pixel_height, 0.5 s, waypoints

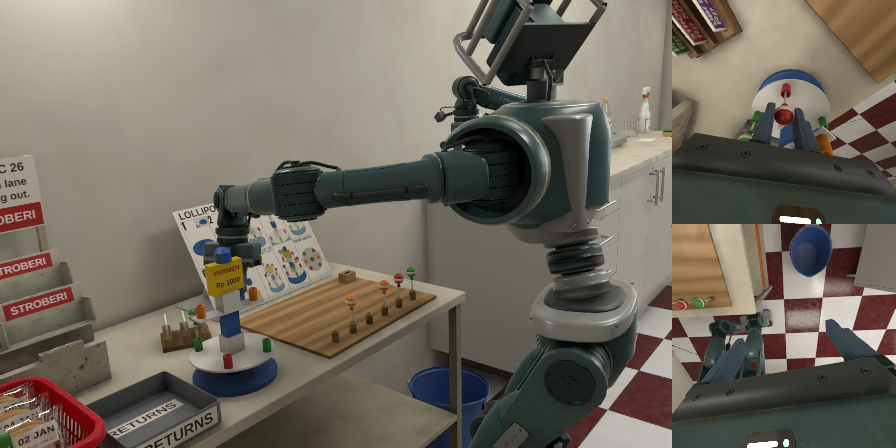R 345 247 1610, 0 100 0, 53 0 85, 110. L -240 431 1151, -6 98 -17, 96 1 -29, 25. Base. Camera 565, -1 24 97, 100 6 0

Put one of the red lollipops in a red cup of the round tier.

R465164318 L232301129500500500515 B500500500
